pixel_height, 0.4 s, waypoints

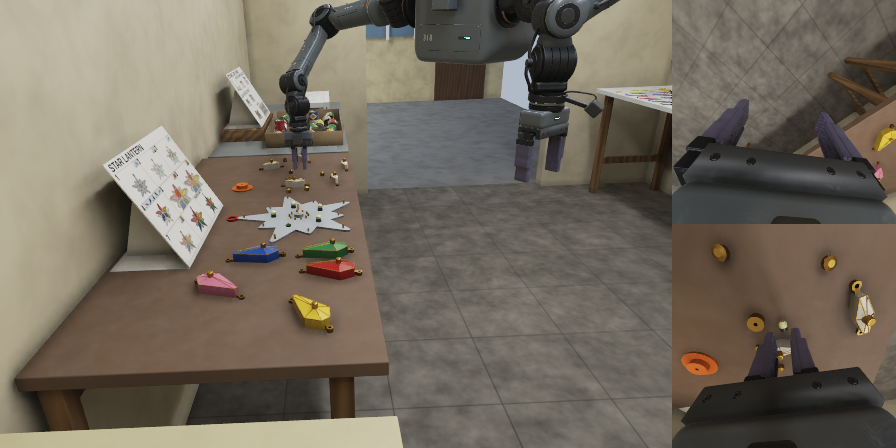R -146 485 1682, -1 99 -14, 100 0 -6, 22. L 399 301 953, 0 100 0, -81 0 -59, 94. Base. Camera 545, -1 39 92, 100 4 0

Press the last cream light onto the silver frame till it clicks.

R299167050500502500500 L537169244 B500500500
